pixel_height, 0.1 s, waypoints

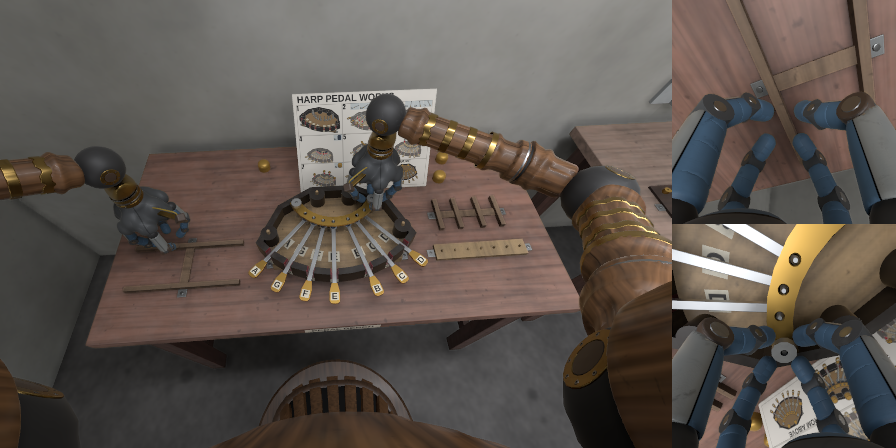R 102 706 525, 0 100 0, -5 0 100, 33, tips 0 -27 179, 27 0 179, 0 26 179, -26 0 178. L -459 740 414, 1 100 0, 48 0 -88, 38, tips 0 29 179, 29 0 179, -1 -29 178, -28 0 179. Base. Head -4 58. Camera 818, 0 85 53, 100 0 0

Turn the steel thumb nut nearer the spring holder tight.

R371196112500501501494t500504500i495500500m500495500r504500500 L167236078500500500499t500499500i500499500m501500500r500501499 B500501500 E499500
